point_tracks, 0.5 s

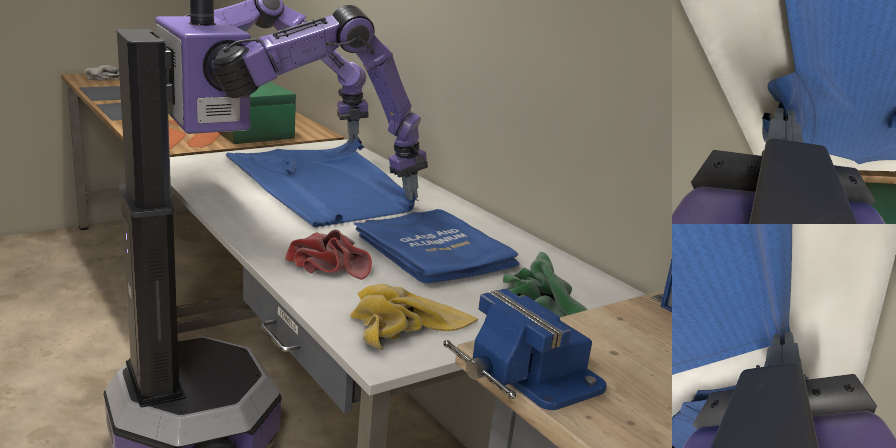R 212 -85 2127, 13 88 46, 87 -32 37, 4. L 57 -286 2502, 3 89 46, -99 10 -14, 4. Base. Camera 1546, 5 -93 -37
0: (406.5, 153.6, 2.072)
1: (406.7, 194.3, 2.122)
2: (414.0, 191.6, 2.131)
10: (351.6, 101.9, 2.446)
11: (348.7, 137.0, 2.500)
12: (355.9, 136.3, 2.504)
base: (0.000, 0.000, 0.000)

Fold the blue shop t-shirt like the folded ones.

0: (390.5, 151.3, 2.046)
1: (398.5, 189.9, 2.104)
2: (404.3, 186.5, 2.110)
10: (332.2, 92.6, 2.394)
11: (331.8, 127.9, 2.455)
12: (339.2, 126.1, 2.461)
